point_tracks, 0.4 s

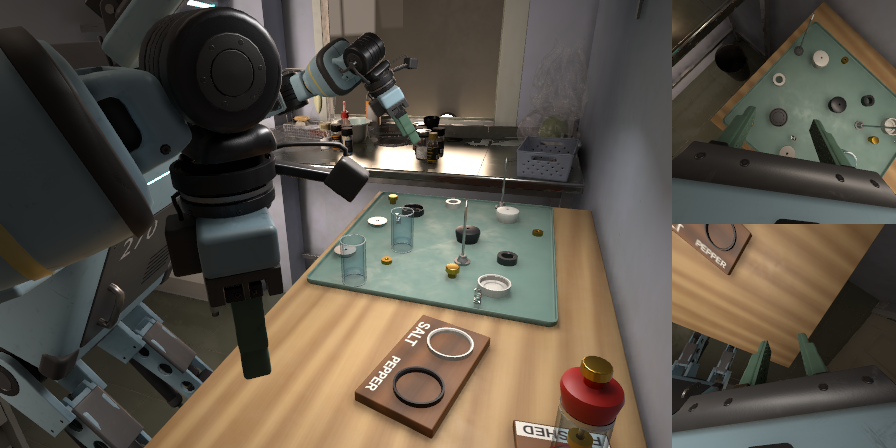R -68 95 362, 5 91 41, 29 37 -88, 39. L 172 -211 1052, 53 75 40, 11 40 -91, 76. Base. Camera 1272, -5 -91 -41
0: (228.9, 202.0, 0.314)
1: (246.4, 319.8, 0.388)
2: (255.7, 364.2, 0.336)
10: (383.3, 88.7, 1.004)
11: (414.0, 137.6, 1.009)
12: (403.2, 128.6, 1.096)
base: (0.000, 0.000, 0.000)

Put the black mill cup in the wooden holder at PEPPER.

10: (387.7, 134.8, 1.052)
11: (416.5, 181.8, 1.053)
12: (407.7, 169.5, 1.141)
